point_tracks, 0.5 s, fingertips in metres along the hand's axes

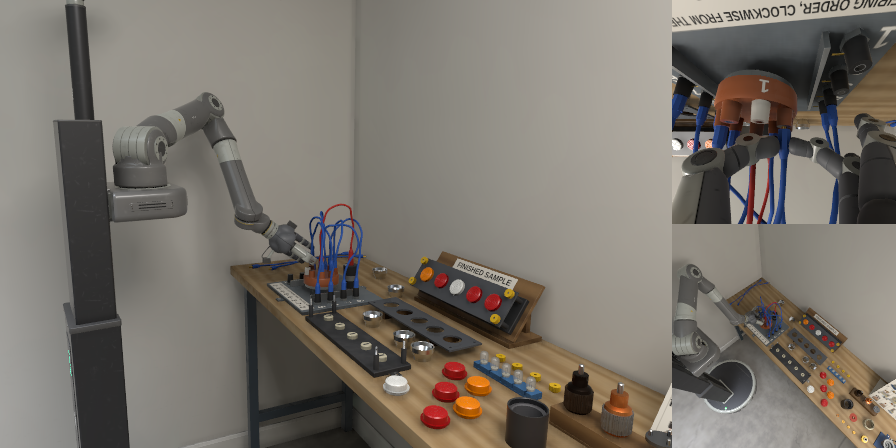R -80 124 1810, 74 56 37, -32 -19 93, 8, tips 0 -17 157, 30 100 175, 0 14 160, -30 99 175. Base. Camera 558, 1 -98 -18
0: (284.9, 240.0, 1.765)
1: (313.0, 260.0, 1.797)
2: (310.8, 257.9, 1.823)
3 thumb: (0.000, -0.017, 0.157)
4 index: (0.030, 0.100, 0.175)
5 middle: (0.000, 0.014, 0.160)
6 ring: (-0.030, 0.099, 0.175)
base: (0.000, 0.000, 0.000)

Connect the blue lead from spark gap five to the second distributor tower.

0: (284.6, 244.1, 1.768)
1: (312.2, 263.9, 1.803)
2: (310.6, 262.3, 1.822)
3 thumb: (0.000, 0.001, 0.146)
4 index: (0.030, 0.099, 0.175)
5 middle: (0.000, -0.015, 0.140)
